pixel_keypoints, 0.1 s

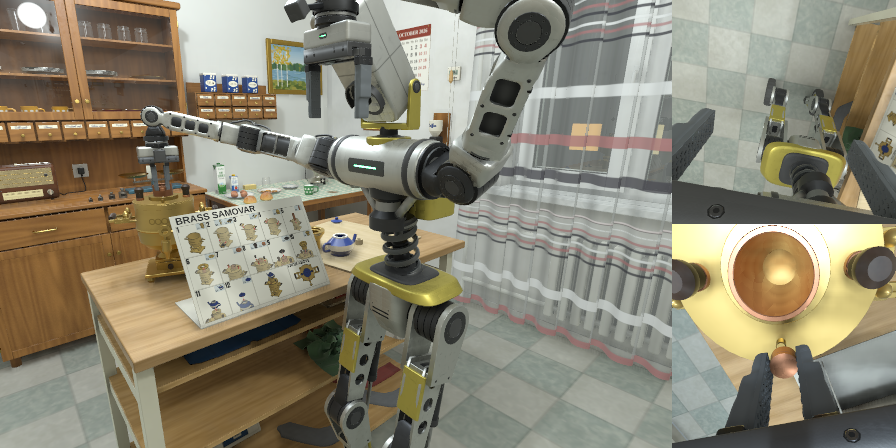R -540 -118 1232, 1 96 27, 86 -14 49, 21. L 1 -180 632, 1 96 27, -61 -21 76, 110. Base. Camera 524, -1 -96 -27

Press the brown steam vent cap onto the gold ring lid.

R322392503323451507330450498 L499207500
